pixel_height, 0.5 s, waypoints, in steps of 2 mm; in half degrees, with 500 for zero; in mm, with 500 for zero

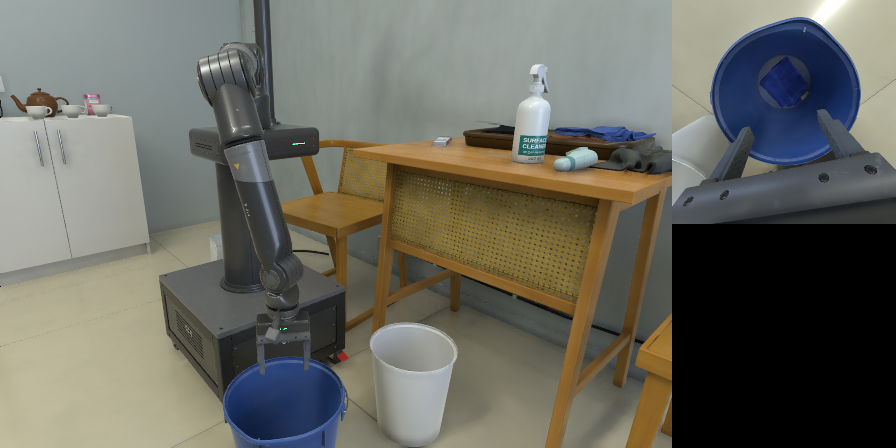R -116 579 797, -2 100 0, -99 -2 -17, 85. Camera 929, 0 30 95, 100 0 0

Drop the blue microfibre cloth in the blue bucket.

R283353190500500500503
